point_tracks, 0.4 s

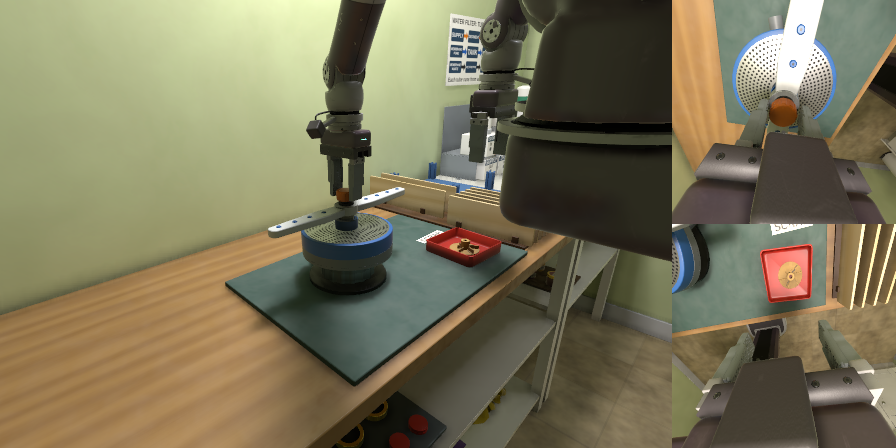R 318 -149 758, 3 93 36, 74 -27 62, 94. L 20 -66 737, 2 94 35, 68 24 -69, 44. Base. Camera 1266, -3 -93 -36
0: (495.5, 90.0, 0.714)
1: (474.4, 155.6, 0.722)
2: (500.6, 147.6, 0.793)
10: (343.9, 129.7, 0.695)
11: (356.3, 193.5, 0.715)
12: (334.0, 187.8, 0.760)
base: (0.000, 0.000, 0.000)

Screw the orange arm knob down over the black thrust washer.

0: (495.4, 90.0, 0.714)
1: (474.3, 155.6, 0.722)
2: (500.6, 147.6, 0.793)
10: (343.5, 129.7, 0.695)
11: (360.2, 189.6, 0.741)
12: (328.7, 191.4, 0.734)
